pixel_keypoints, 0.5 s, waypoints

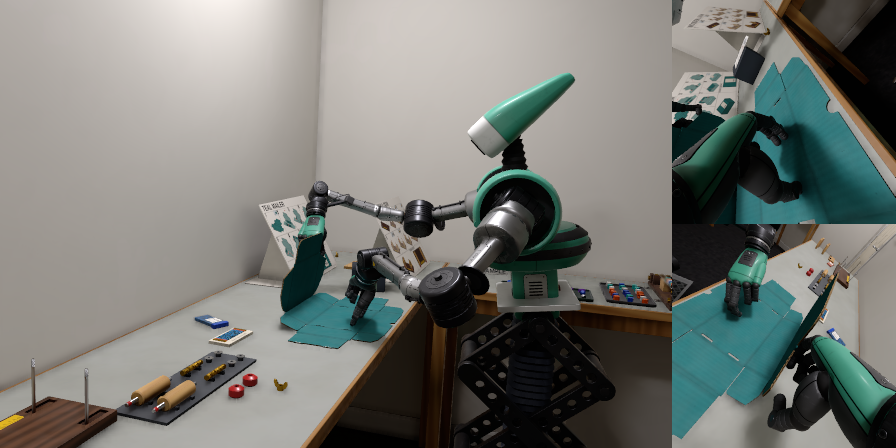R -50 111 1892, 6 99 16, -20 17 -96, 24, tips 16 19 106, 17 72 106, 6 44 75, -10 40 66, -21 39 60. L 56 249 1696, -36 90 23, -21 16 -97, 61, tips 13 -8 124, 22 -85 125, 6 -83 125, -10 -40 65, -21 -40 59. Base. Camera 1292, 5 -99 -14

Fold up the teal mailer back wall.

R470535492474589496469597492t500501500i499502501m500500499r500500500l500500499 L534587500516652502521640498t502497501i501501500m500500500r500500500l500500500 B500500500
